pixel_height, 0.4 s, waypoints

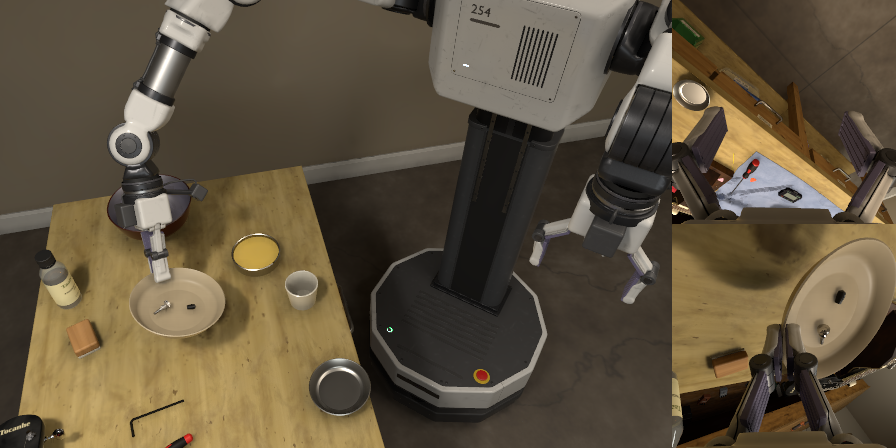R -303 734 586, 10 84 -53, 65 -46 -61, 2. L 292 533 415, 0 100 0, 85 0 -53, 96. Camera 850, -1 73 69, 100 1 0

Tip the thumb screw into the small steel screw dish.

R159271115495500503498 L580276317500500500500
